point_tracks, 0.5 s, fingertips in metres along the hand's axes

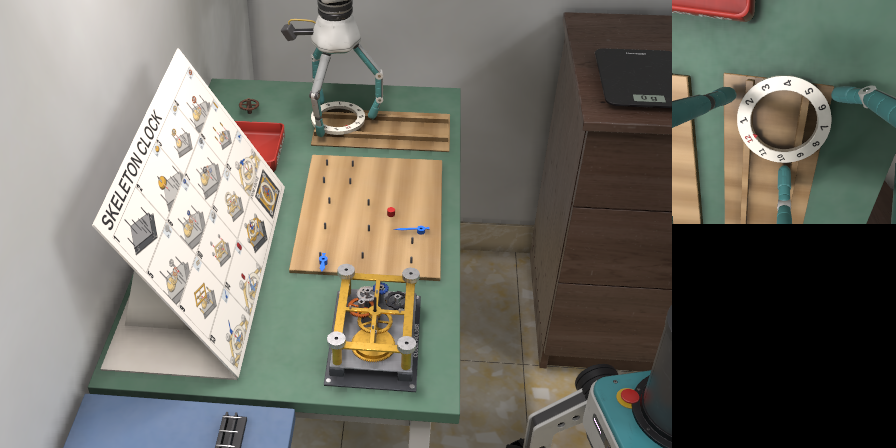R 3 -204 1665, 2 76 64, 49 -57 66, 111, tips 0 -62 199, 54 31 200, -53 31 200. Base. Camera 946, -2 -76 -65
0: (335.4, 55.5, 1.588)
1: (319.0, 130.7, 1.622)
2: (353.7, 95.9, 1.709)
3 thumb: (0.000, -0.062, 0.199)
4 index: (0.054, 0.031, 0.200)
5 middle: (-0.053, 0.031, 0.200)
base: (0.000, 0.000, 0.000)

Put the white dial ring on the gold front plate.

0: (335.6, 56.4, 1.589)
1: (323.2, 127.4, 1.633)
2: (350.0, 100.5, 1.700)
3 thumb: (0.000, -0.047, 0.199)
4 index: (0.038, 0.022, 0.199)
5 middle: (-0.039, 0.022, 0.199)
